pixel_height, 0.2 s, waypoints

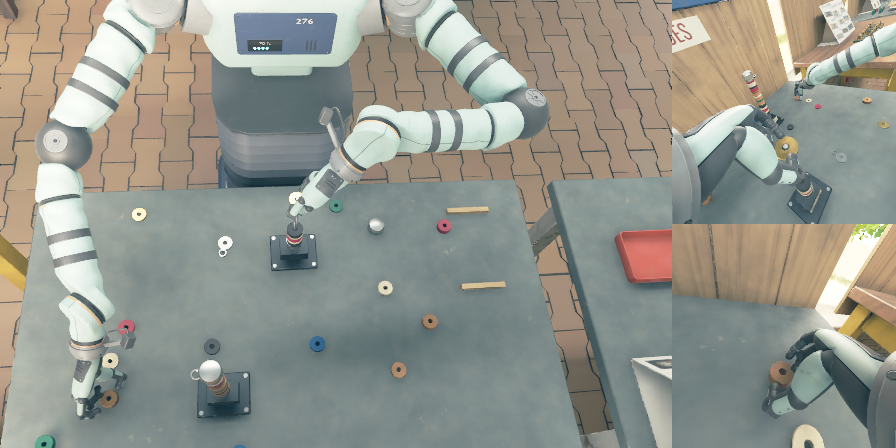R -317 1133 155, 39 88 -27, -57 0 -82, 26, tips 13 12 91, 13 66 92, 5 37 63. L 14 893 471, -43 88 20, 42 0 91, 16, tips 15 -19 91, 14 -58 92, 5 -37 56. Base. Camera 1142, 9 90 43, 100 -10 0

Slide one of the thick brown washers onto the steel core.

R109400007500500500499t500500500i500500500m500500500 L295202239500500500485t499498499i500504498m500500500 B500500500
